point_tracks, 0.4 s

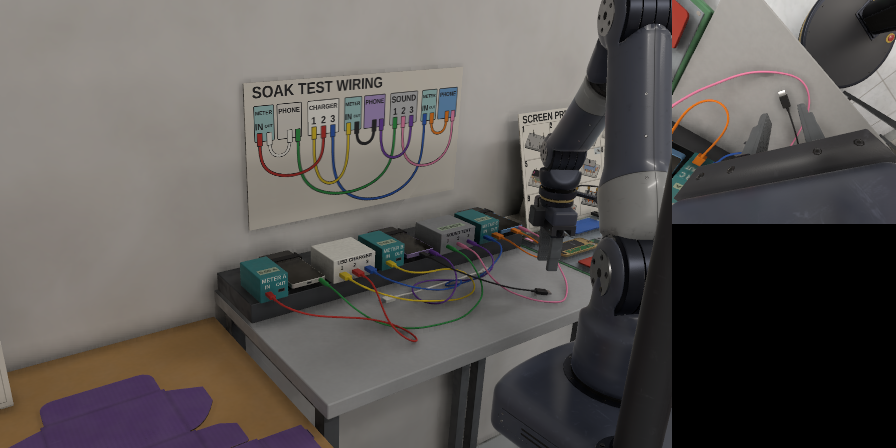R 427 72 1277, -2 93 36, 4 36 -93, 40. Base. Camera 591, 1 -94 -35
0: (554.8, 202.5, 1.234)
1: (541.4, 252.8, 1.305)
2: (552.0, 265.0, 1.249)
base: (0.000, 0.000, 0.000)

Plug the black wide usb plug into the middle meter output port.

0: (552.5, 209.7, 1.239)
1: (540.4, 261.0, 1.302)
2: (548.4, 270.1, 1.261)
